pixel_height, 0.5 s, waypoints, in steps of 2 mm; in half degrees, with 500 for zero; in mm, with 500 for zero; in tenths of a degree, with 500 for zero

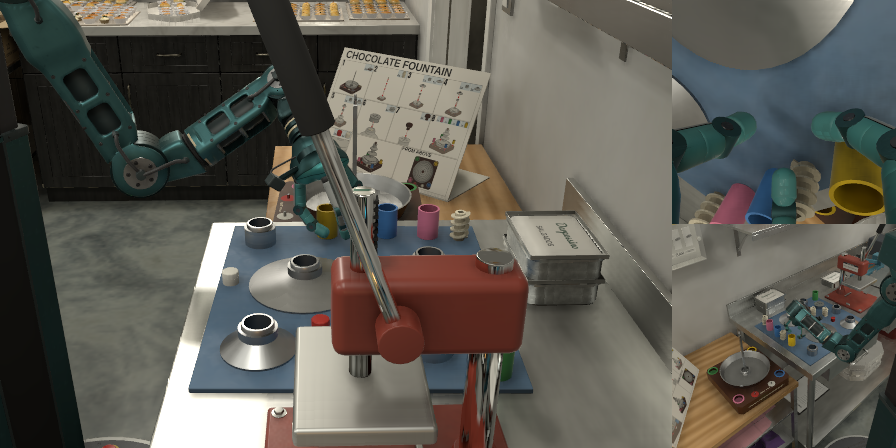R 8 527 1109, 32 94 -8, -23 16 96, 44, tips 0 -31 153, 26 15 153, -26 15 152. Base. Camera 1458, 0 43 90, 100 0 0

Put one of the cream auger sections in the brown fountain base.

R339204484500500501501t500500500i500500499m500500500 B500500500
